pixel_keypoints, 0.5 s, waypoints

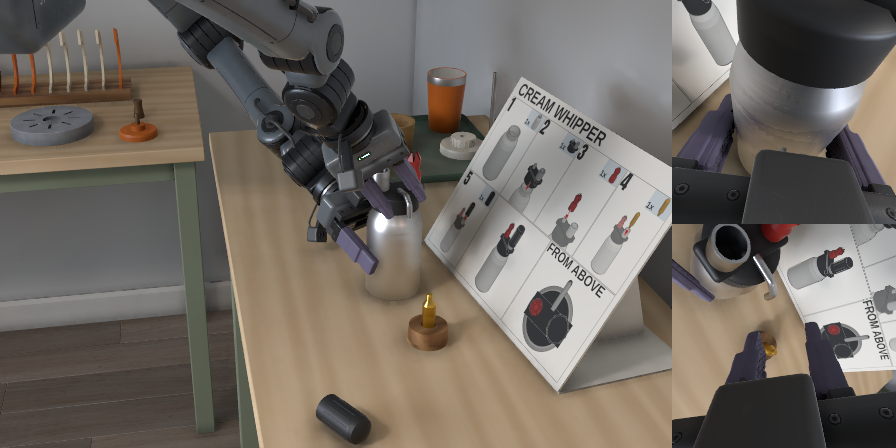R 85 -34 1198, 51 60 62, 85 -46 -25, 38. L 81 43 1339, 59 67 -44, -76 29 -58, 78. Base. Camera 1549, 0 -89 -45

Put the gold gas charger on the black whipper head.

R491482488551562478562499500 L506461500533556502576529498 B500500500
